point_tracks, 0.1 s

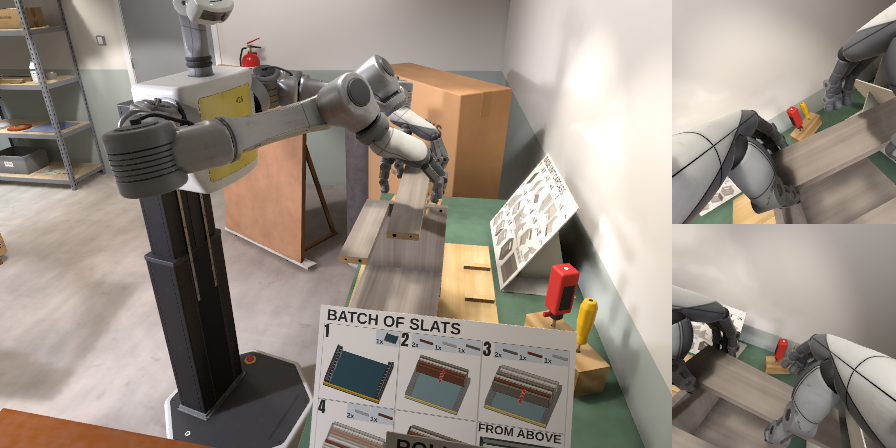R 149 -74 955, 12 70 70, 96 10 -26, 83, tips 11 1 134, 25 101 135, 6 101 136, -11 102 131. L 182 -112 1063, -1 95 30, -96 -9 25, 53, tips 13 -15 134, 24 -84 136, 6 -84 135, -11 -84 131. Base. Camera 1509, -3 -89 -45
0: (408.9, 136.4, 0.871)
1: (383.8, 184.2, 0.968)
2: (435.4, 188.2, 0.942)
3: (0.011, 0.001, 0.134)
4: (0.025, 0.101, 0.135)
5: (0.006, 0.101, 0.136)
6: (-0.011, 0.102, 0.131)
10: (419.9, 117.9, 1.027)
11: (400.0, 171.7, 1.072)
12: (433.0, 173.8, 1.054)
13: (0.013, -0.015, 0.134)
14: (0.024, -0.084, 0.136)
15: (0.006, -0.084, 0.135)
16: (-0.011, -0.084, 0.131)
base: (0.000, 0.000, 0.000)

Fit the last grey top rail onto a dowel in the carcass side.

0: (408.6, 144.5, 0.886)
1: (384.5, 191.1, 0.983)
2: (435.5, 194.7, 0.956)
3: (0.010, 0.001, 0.134)
6: (-0.011, 0.101, 0.131)
10: (419.9, 117.6, 1.028)
11: (403.3, 171.7, 1.070)
12: (429.7, 173.4, 1.056)
13: (0.018, -0.070, 0.113)
14: (0.022, -0.051, 0.126)
15: (0.005, -0.064, 0.129)
16: (-0.011, -0.075, 0.129)
